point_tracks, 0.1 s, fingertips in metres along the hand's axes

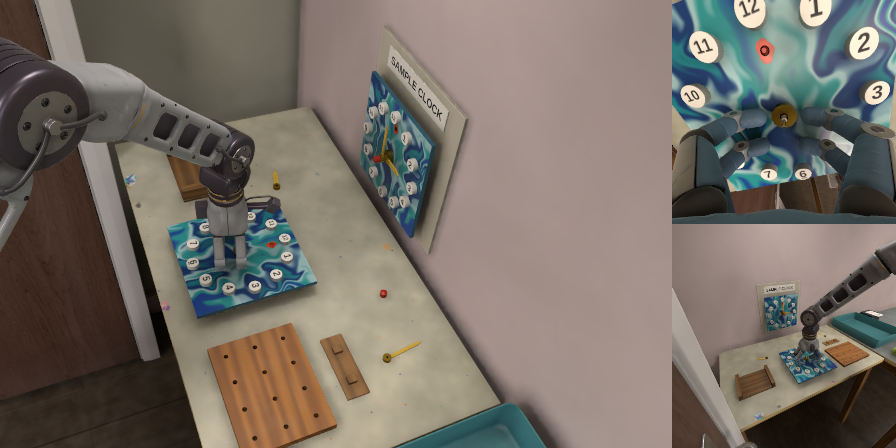R -195 54 1150, -7 68 73, 15 73 -67, 33, tips 18 -24 130, 18 25 130, -18 24 131, -18 -24 131. Base. Camera 1723, 7 -68 -73
0: (226.3, 206.8, 1.062)
1: (229.4, 241.4, 1.167)
2: (230.5, 263.1, 1.132)
3 thumb: (0.018, -0.024, 0.130)
4 index: (0.018, 0.025, 0.130)
5 middle: (-0.018, 0.024, 0.131)
6 ring: (-0.018, -0.024, 0.131)
base: (0.000, 0.000, 0.000)

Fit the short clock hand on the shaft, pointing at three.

0: (226.1, 204.8, 1.057)
1: (228.9, 239.9, 1.162)
2: (229.7, 261.4, 1.127)
4 index: (0.018, 0.024, 0.130)
5 middle: (-0.018, 0.024, 0.130)
